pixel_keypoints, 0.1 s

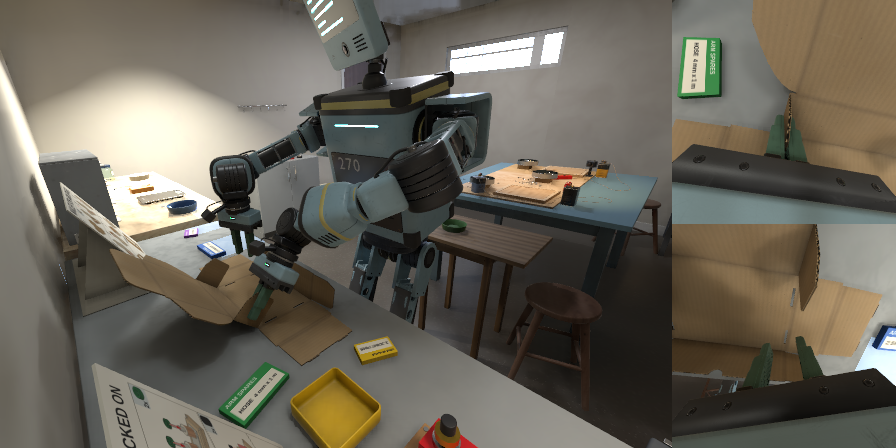R -254 74 851, 4 92 40, -90 -14 41, 33. L -180 192 659, -44 89 -12, -67 -24 70, 2. Base. Camera 455, -4 -93 -36

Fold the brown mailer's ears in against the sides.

R395482498411543498402535512 L442558501415629497418634504 B500500500
